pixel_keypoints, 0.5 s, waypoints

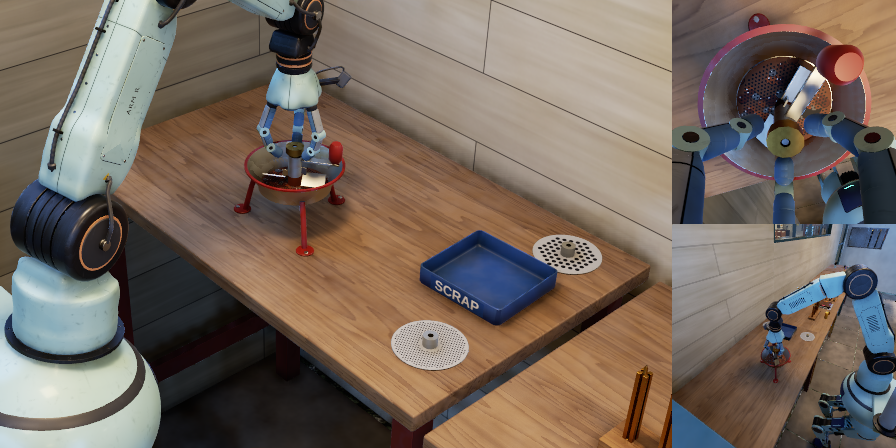R -73 -133 1930, -2 84 54, -15 53 -83, 40, tips 0 -28 146, 24 14 147, -24 14 146. Base. Camera 1102, 2 -84 -55

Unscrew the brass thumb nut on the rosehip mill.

R457290500460374497456393503t500509500i495498499m506496500
